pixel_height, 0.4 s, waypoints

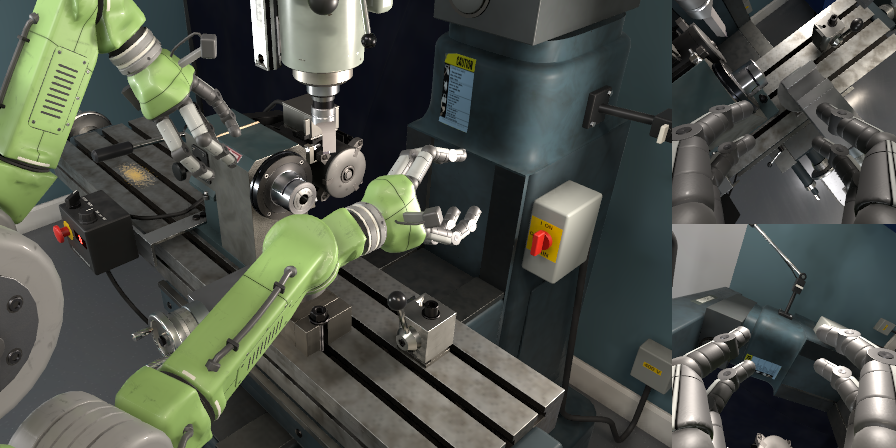R 152 431 742, 76 3 65, 27 89 -36, 60, tips 18 -38 147, 18 38 147, -18 38 147, -18 -38 147. L -159 399 789, 51 85 10, 5 9 -99, 57, tips 18 37 147, 18 -37 147, -18 -37 147, -18 37 147. Camera 685, 0 55 83, 100 1 0

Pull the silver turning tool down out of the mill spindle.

R416172262482462455501t500499500i500500500m500500500r500500500 L241183261487558487501t500500500i500500500m500500500r500500500
